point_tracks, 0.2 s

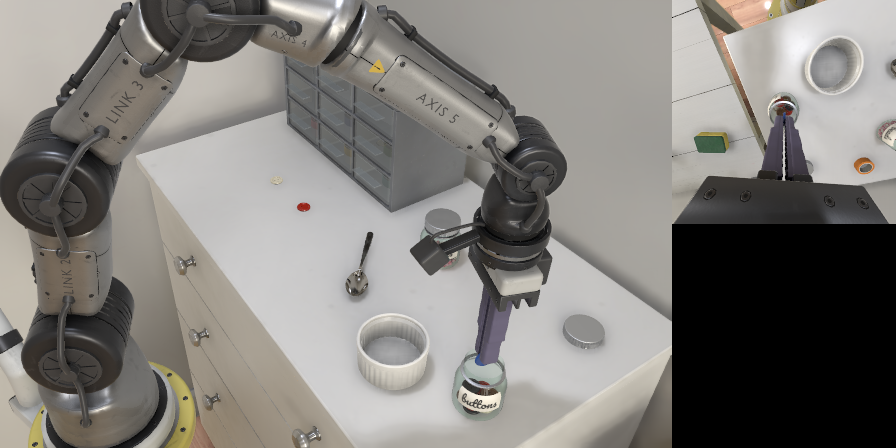R 161 132 711, 1 79 62, -20 -61 77, 3. Camera 635, -1 -79 -62
0: (503.0, 262.7, 0.637)
1: (490.3, 354.9, 0.703)
2: (482.4, 339.1, 0.720)

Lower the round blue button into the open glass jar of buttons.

0: (499.8, 277.5, 0.649)
1: (487.2, 365.9, 0.715)
2: (480.3, 351.8, 0.731)
